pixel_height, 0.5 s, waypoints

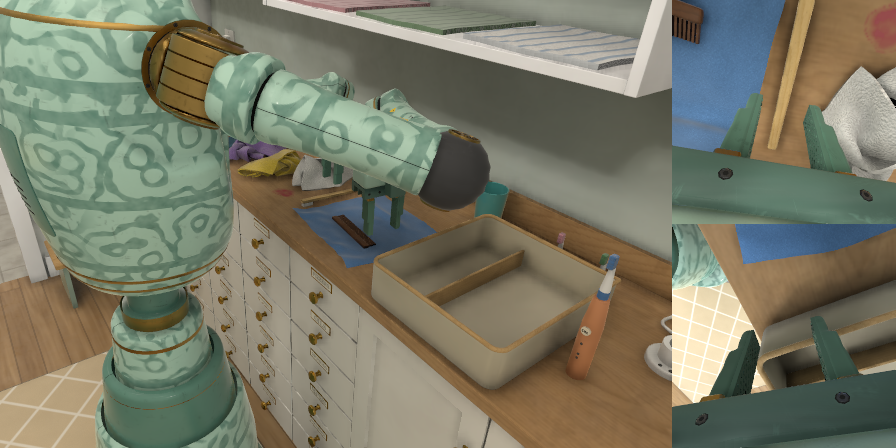R 101 479 848, 1 100 0, 89 -1 46, 48. L 7 534 1188, 0 100 0, -55 0 83, 39. Base. Camera 600, 2 49 87, 100 -3 0

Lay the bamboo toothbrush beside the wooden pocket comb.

L330193015500499500493 B500500500
